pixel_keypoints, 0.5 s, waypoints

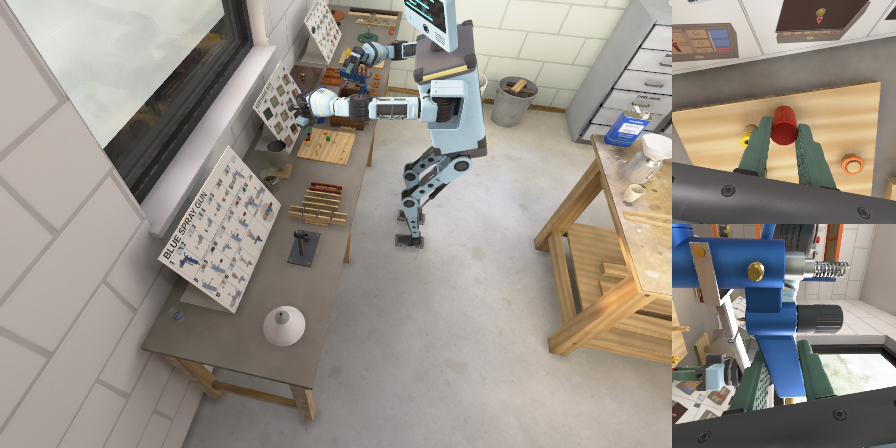R 56 -732 1795, -26 73 -63, 25 -58 -78, 28. L -147 -465 1896, -2 60 80, 57 -65 50, 25. Base. Camera 2079, 1 -61 -79

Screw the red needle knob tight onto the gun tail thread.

R516260500510279493511274506 L472323482474351480471355486 B500500500
